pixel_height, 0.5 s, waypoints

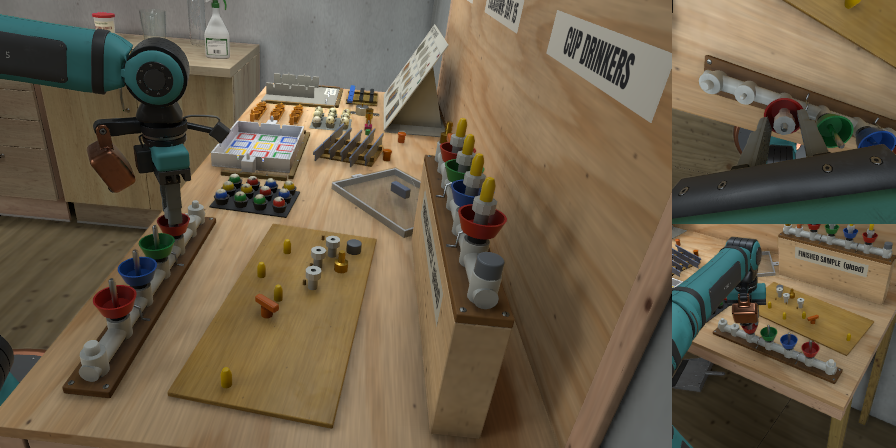R -244 402 744, 0 100 0, 46 0 -89, 35. Camera 496, 3 48 87, 100 -6 0

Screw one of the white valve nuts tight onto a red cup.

R171209094500377500500
